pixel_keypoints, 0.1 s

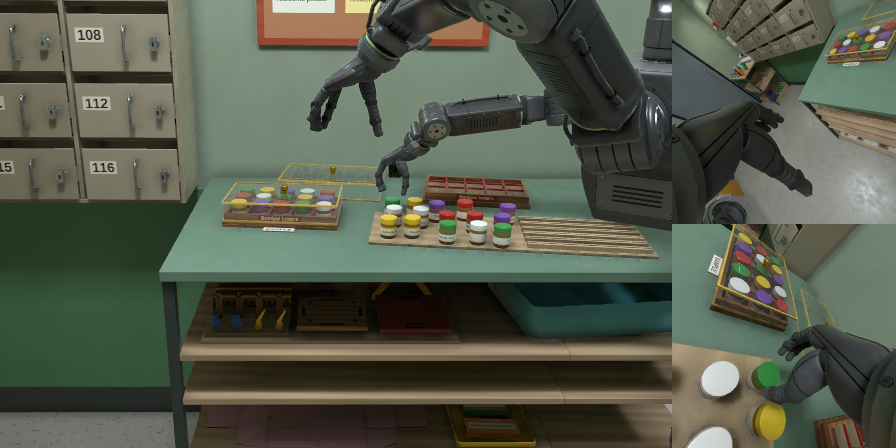R 138 -85 1720, -1 94 34, -80 -21 57, 47, tips 12 10 105, 20 68 106, 5 69 105, -8 33 55, -18 33 50. L 21 -151 1104, -1 94 34, 87 17 -47, 81, tips 13 10 103, 18 -89 104, 3 -90 105, -11 -90 102, -24 -88 86. Base. Camera 581, 1 -94 -34

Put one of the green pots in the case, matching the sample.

R557379502568456500543448503t500500500i500500500m500500500r500500500l500500500 L513237500
